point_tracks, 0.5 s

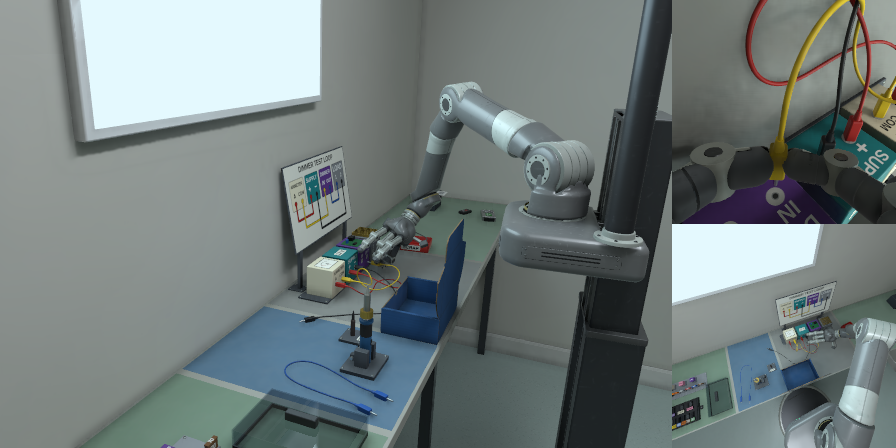R 131 127 1791, -60 77 -20, -28 -44 -85, 5, tips 0 -19 157, 30 94 176, 0 9 161, -30 93 177. Base. Camera 1506, 2 -95 -30
0: (397.2, 233.3, 1.815)
1: (376.5, 263.7, 1.802)
2: (374.8, 260.7, 1.781)
3: (0.000, -0.019, 0.157)
4: (0.030, 0.094, 0.176)
5: (0.000, 0.009, 0.161)
6: (-0.030, 0.093, 0.177)
base: (0.000, 0.000, 0.000)

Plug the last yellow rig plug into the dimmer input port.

0: (393.9, 232.8, 1.820)
1: (372.7, 262.6, 1.806)
2: (371.3, 260.3, 1.789)
3: (0.000, -0.009, 0.151)
5: (0.000, -0.009, 0.150)
6: (-0.030, 0.094, 0.177)
